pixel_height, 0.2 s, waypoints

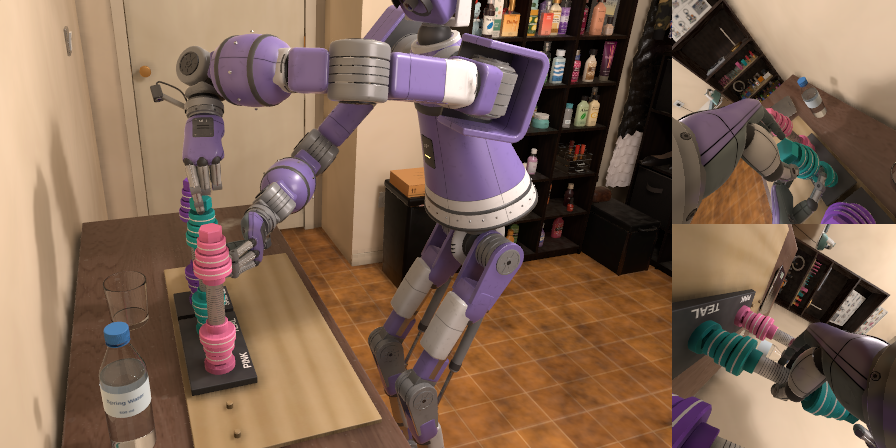R -215 519 919, -82 15 -55, 56 0 -83, 30, tips 15 24 125, 21 68 126, 4 70 125, -12 70 122. L -221 385 916, 1 100 0, -17 0 99, 29, tips 15 -16 124, 15 -77 125, 6 -43 74, -10 -40 66. Base. Camera 677, 1 42 91, 100 -3 0

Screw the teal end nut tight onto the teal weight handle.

R209266159500500500497t500503500i500497500m500498500r500498500 L200198292500500500499t500498500i500502500m500500500r500500500
